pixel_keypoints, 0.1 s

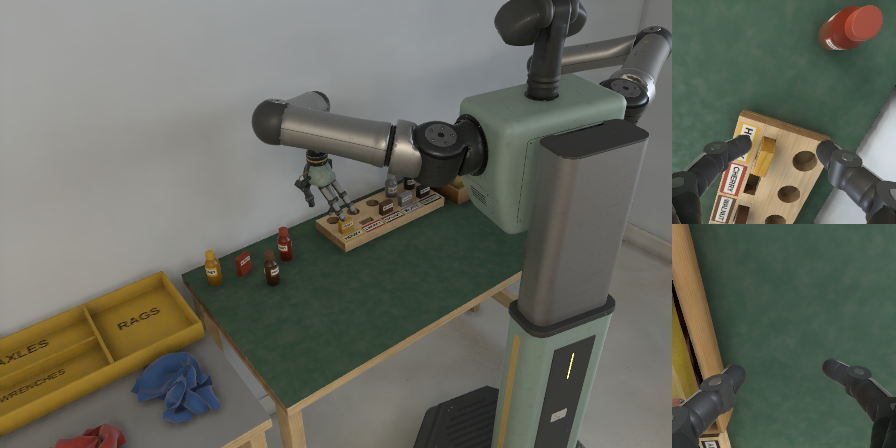R 599 -197 1870, 6 82 57, 57 44 -69, 61, tips 0 -40 145, 23 101 131, 0 39 147, -23 103 129. L -44 -51 1718, 5 82 57, -77 -33 55, 52, tips 0 35 145, 23 -103 129, 0 -34 147, -23 -103 129. Base. Camera 1083, -6 -82 -57

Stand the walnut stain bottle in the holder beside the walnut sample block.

R693353500677397502700414498i500502498m500501500r500500500 L468429484461477485482490483t500501500i500501500m500500500r500501500 B500500500
